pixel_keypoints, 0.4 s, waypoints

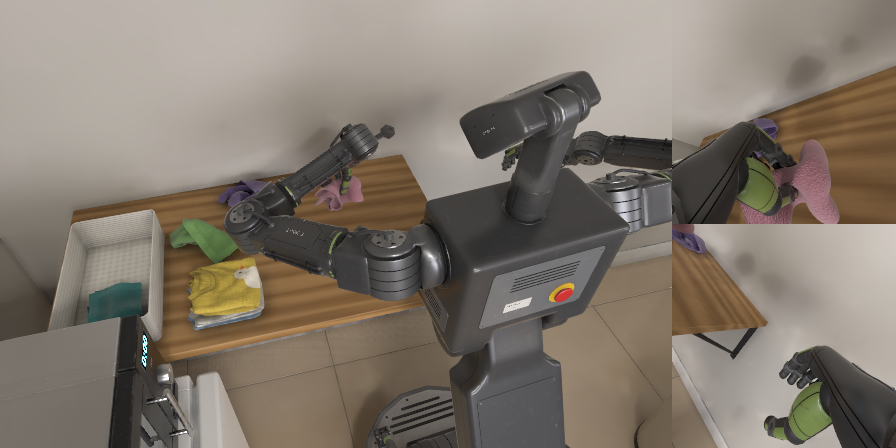R 496 -138 1341, -14 54 83, -63 -69 35, 52, tips 15 13 124, 21 80 125, 4 80 125, -13 81 122, -28 83 109. L 4 -101 1252, 3 71 71, 62 54 -57, 15, tips 11 -23 125, 25 -50 126, 4 -55 124, -13 -51 122, -28 -69 109. Base. Camera 1863, -3 -71 -71

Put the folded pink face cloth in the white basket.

R699380500689438499667409501t500500500i500500500m500500500r500500500l499500501 L471376484477437489471431482t505471492i495515493m500504499r501504498l501502500 B500500500
